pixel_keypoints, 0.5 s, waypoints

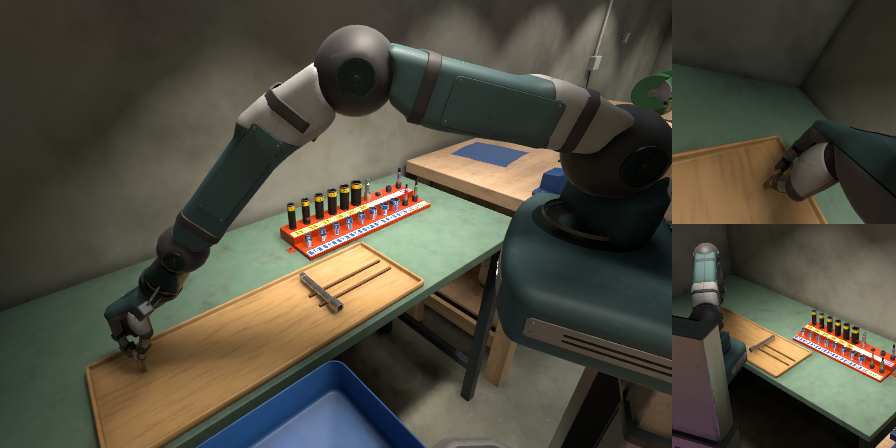R -351 224 632, -3 95 32, -96 -12 26, 0, tips 15 36 124, 16 57 125, 7 44 66. Base. Camera 554, -3 -87 -49

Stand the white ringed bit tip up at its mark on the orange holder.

R290583491304677490295674490t501507498i501495498m500500500 B500500500
